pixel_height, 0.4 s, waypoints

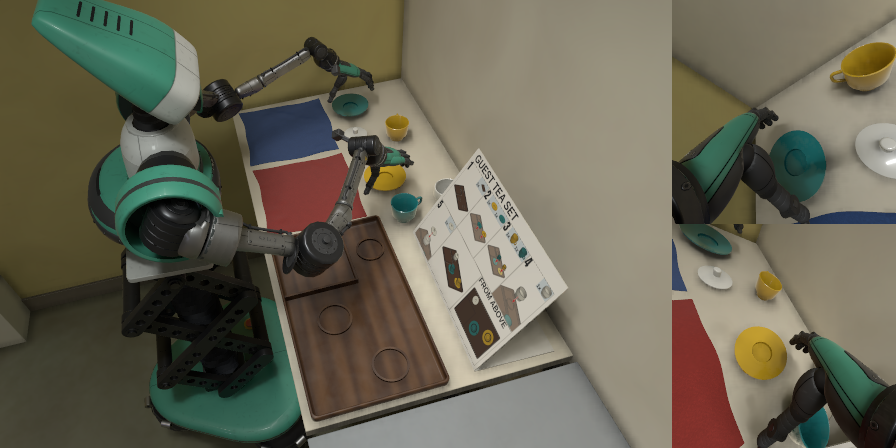R 77 1068 1111, -1 100 0, 64 1 77, 96, tips 15 -29 113, 21 122 114, 4 122 115, -13 123 111, -29 119 91. L -6 1078 1521, 0 100 -1, -91 0 -42, 96, tips 14 28 114, 21 -122 114, 4 -122 115, -13 -123 111, -29 -119 90. Base. Camera 1142, -4 75 66, 100 5 0

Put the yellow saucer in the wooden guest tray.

R383166061501491499500t500501500i500500500m500500500r500500501l501500499 L350095062501500500500t501501499i500500500m500500500r500500500l500500500 B500500500
